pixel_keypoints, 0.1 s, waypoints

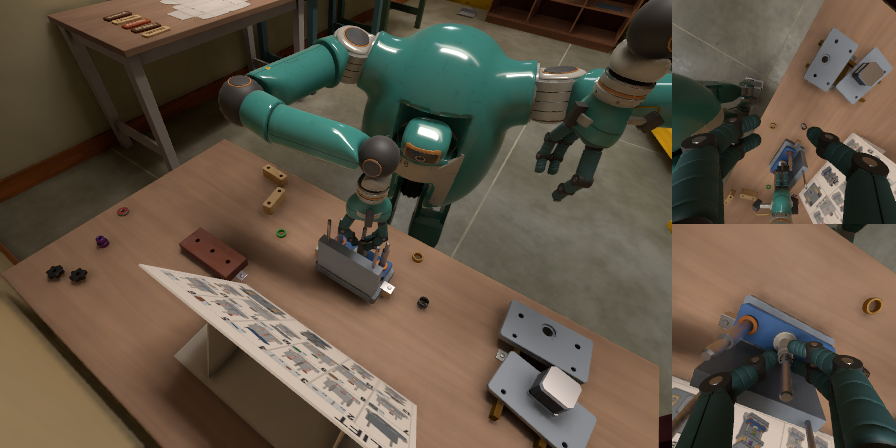R 58 39 740, -6 65 75, 100 9 0, 10, tips 0 -15 145, 12 12 146, -12 12 145. L 370 -77 557, -6 65 76, -14 75 -65, 50, tips 0 34 146, 12 -33 147, -12 -33 146. Base. Camera 682, 6 -65 -75

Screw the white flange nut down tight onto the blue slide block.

R532470499518532485531518514t500495501i500508501m500508501 L762336502721451504710414499t500499500i500501499m500501500 B500500500
